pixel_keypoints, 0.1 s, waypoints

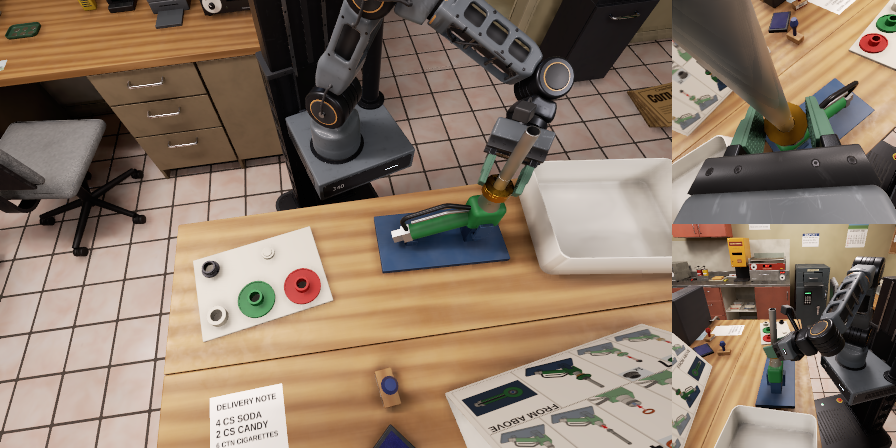R 295 -73 632, -36 93 6, -89 -37 26, 50. Base. Camera 741, -5 -48 -87

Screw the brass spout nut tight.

R722370464674457494650420510 B500500500
